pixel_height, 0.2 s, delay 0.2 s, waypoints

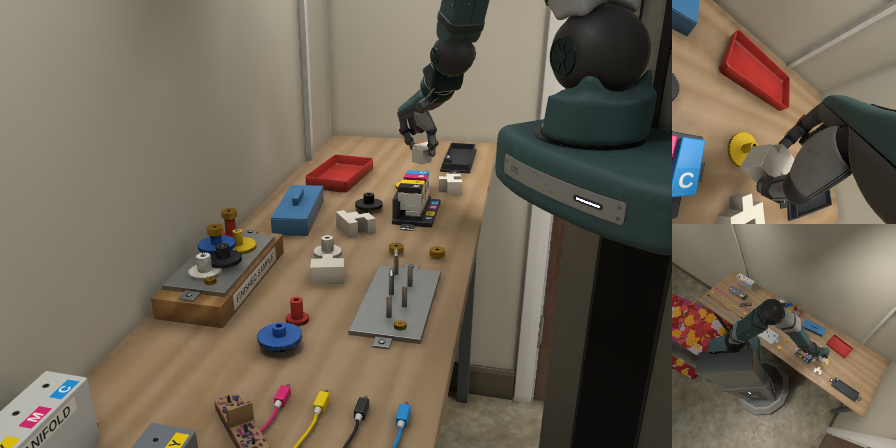R 164 400 1309, 21 96 16, -62 0 78, 24, tips 16 19 124, 15 73 125, 6 45 63. Base. Camera 499, -1 40 92, 100 3 0

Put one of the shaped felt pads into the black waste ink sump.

R422155079500500500486t501508499i501493499m500500500 B500500500
